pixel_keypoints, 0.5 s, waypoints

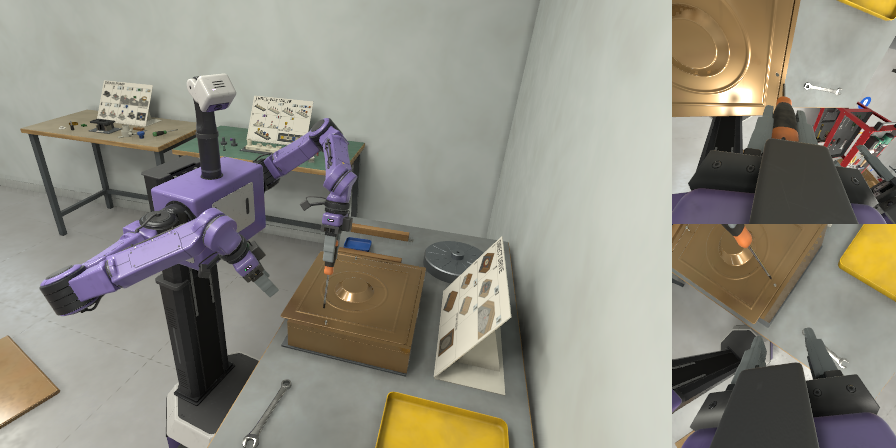R -171 146 1063, 44 64 63, 46 44 -77, 55. L -15 88 1195, -13 97 19, -26 15 -95, 30. Base. Camera 941, 3 -88 -47

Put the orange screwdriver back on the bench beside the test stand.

R455509566464528573486541596 L511464592496517564498520538 B500500500
